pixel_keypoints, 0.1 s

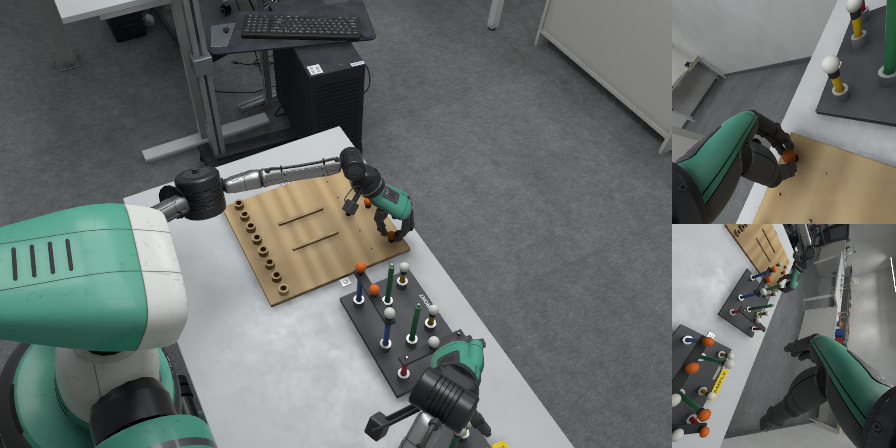R 200 248 936, 53 56 63, -15 -68 72, 96, tips 15 -12 123, 21 106 124, 4 106 125, -13 107 122, -28 104 102. L 134 22 1505, 0 63 78, -97 -18 15, 16, tips 15 -28 125, 24 -59 126, 6 -58 126, -10 -40 66, -21 -39 59. Base. Camera 1211, 1 -63 -78

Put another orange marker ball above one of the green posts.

R599697500 L559463500551511499560513501t501488497i499506498m500501498r500500497l500500498
